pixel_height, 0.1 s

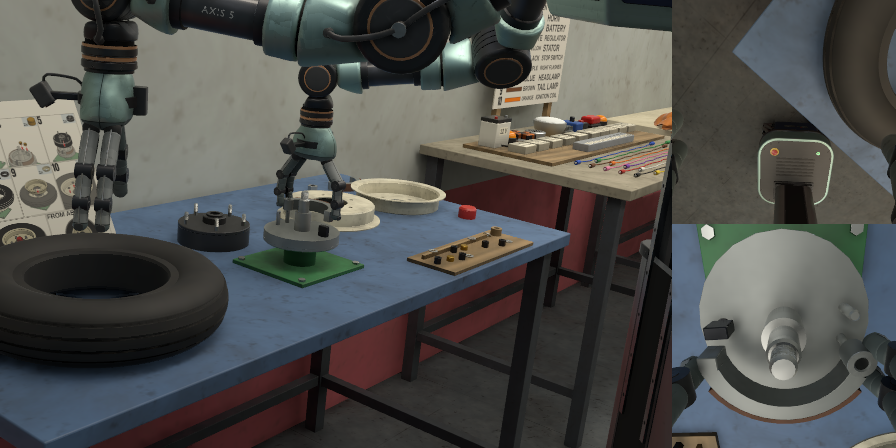R -11 411 1588, 1 100 1, -80 0 60, 103, tips 0 -61 146, 12 60 147, -12 59 147. L -237 271 985, 0 100 0, -3 0 100, 126, tips 0 75 145, 12 -74 147, -12 -74 147. Base. Camera 528, 2 27 96, 100 -9 0

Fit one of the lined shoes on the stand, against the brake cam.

R309206111500500500485t500523501i500482501m500482501 L106199256 B500500500
